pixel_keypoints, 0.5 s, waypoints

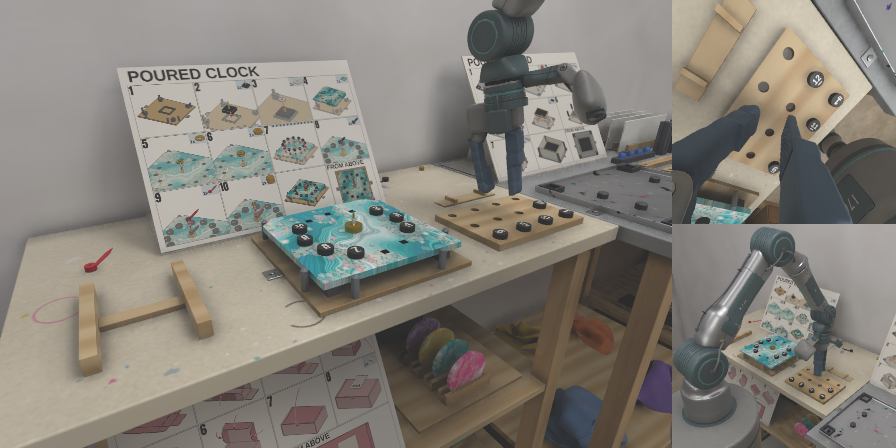R 304 -65 726, 18 95 26, 77 3 -64, 31. Base. Camera 280, -2 -92 -39

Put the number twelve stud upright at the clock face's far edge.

R706342531695444530725444527 B500500500
